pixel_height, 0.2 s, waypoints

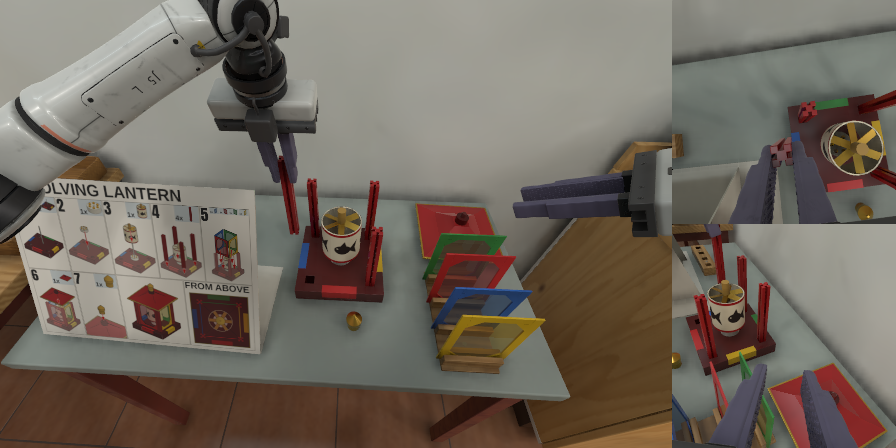R 302 310 341, -64 59 50, 61 0 79, 36. L -88 305 406, 1 96 27, 100 0 -6, 17. Base. Head 0 47. Camera 551, 0 73 69, 100 0 0

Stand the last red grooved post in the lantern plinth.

R526201241499499500500 L299212227499500499491 B500500500 E499500
